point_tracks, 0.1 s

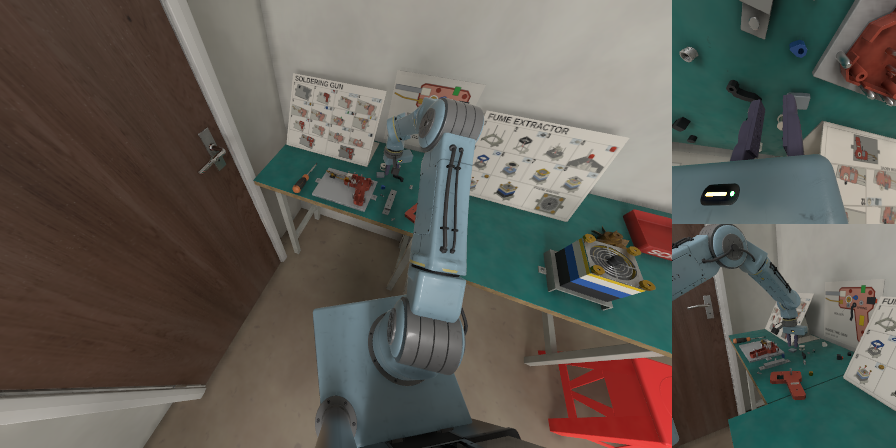R 214 -214 917, 0 57 82, -98 14 -10, 23. Head -9 55. Camera 688, 0 -57 -82
0: (393.6, 145.8, 0.818)
1: (392.2, 170.2, 0.919)
2: (382.2, 171.4, 0.915)
head: (-0.149, 0.960)

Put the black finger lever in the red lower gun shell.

0: (406.3, 146.7, 0.826)
1: (403.5, 170.8, 0.927)
2: (393.7, 172.1, 0.923)
